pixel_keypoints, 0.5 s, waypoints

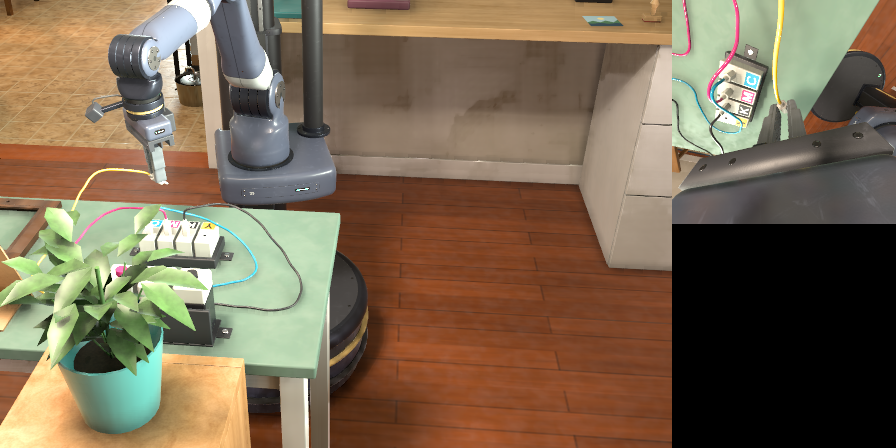R -326 -93 1420, 4 83 56, -56 -45 70, 12. Base. Camera 802, 0 -85 -53

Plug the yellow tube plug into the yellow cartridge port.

R355335495350438474342433465 B500500500
